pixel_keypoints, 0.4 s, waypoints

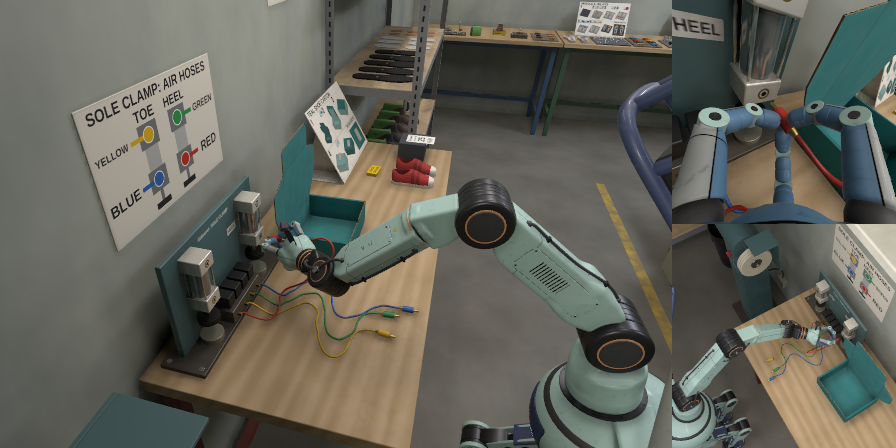R -153 40 1156, -56 -30 78, 83 -11 55, 12, tips 0 -13 131, 14 6 131, -13 6 132. Base. Camera 810, 1 -83 -55

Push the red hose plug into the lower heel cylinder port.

R461545503435522505442521500t500500500i489498493m511499493 B499500500
